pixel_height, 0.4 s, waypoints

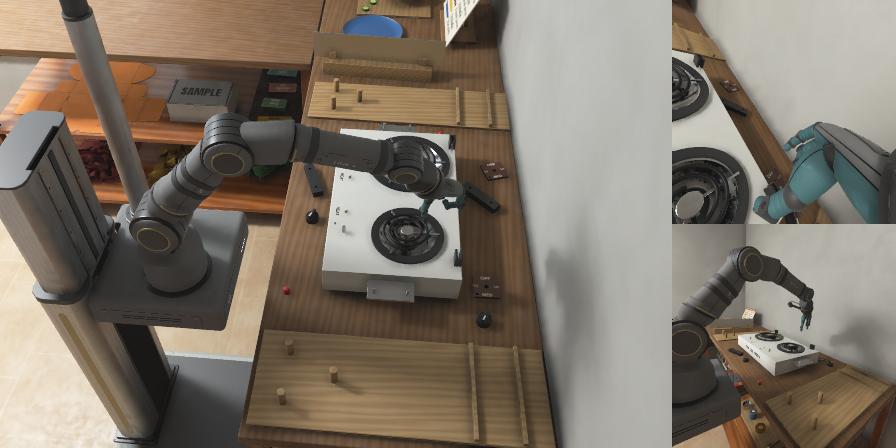R 219 942 887, -1 100 9, 97 -1 25, 45, tips 12 0 103, 13 79 105, 5 37 62. Base. Camera 1140, 0 74 67, 100 0 0

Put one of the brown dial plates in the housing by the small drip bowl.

R489247132517528499501t499499500i500500498m500500500 B500500500
